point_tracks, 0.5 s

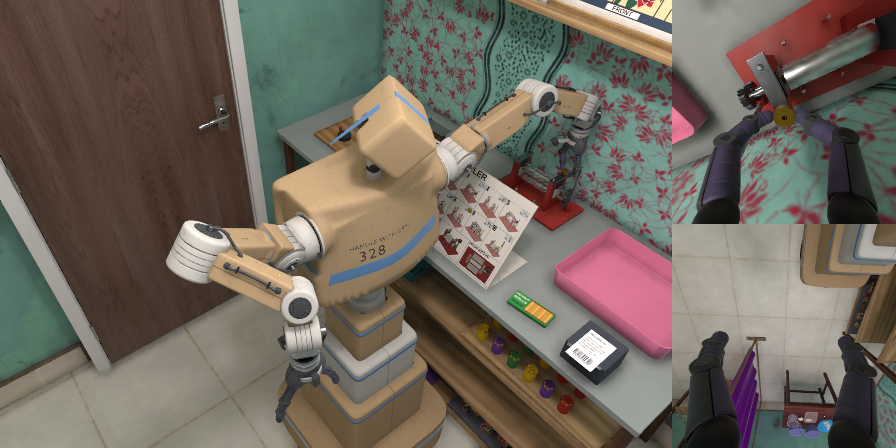R -59 376 1220, 1 72 69, 80 -43 43, 126, tips 0 -74 146, 0 74 147. L 769 -181 1877, 1 73 69, -22 -67 71, 23, tips 0 21 147, 0 -20 147. Base. Camera 1345, -2 -72 -69
0: (304.7, 366.3, 1.137)
1: (279.3, 415.6, 1.189)
2: (334.5, 378.0, 1.251)
3: (0.000, -0.074, 0.146)
4: (0.000, 0.074, 0.147)
10: (575.4, 139.0, 1.794)
11: (562.1, 165.0, 1.892)
12: (568.7, 172.7, 1.861)
13: (0.000, 0.021, 0.147)
14: (0.000, -0.020, 0.147)
base: (0.000, 0.000, 0.000)

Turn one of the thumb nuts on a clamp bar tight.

0: (304.7, 366.4, 1.137)
1: (279.3, 415.7, 1.189)
2: (334.5, 378.1, 1.251)
10: (575.5, 139.2, 1.795)
11: (565.8, 167.0, 1.885)
12: (565.0, 171.0, 1.869)
13: (0.000, -0.015, 0.127)
14: (0.000, 0.027, 0.117)
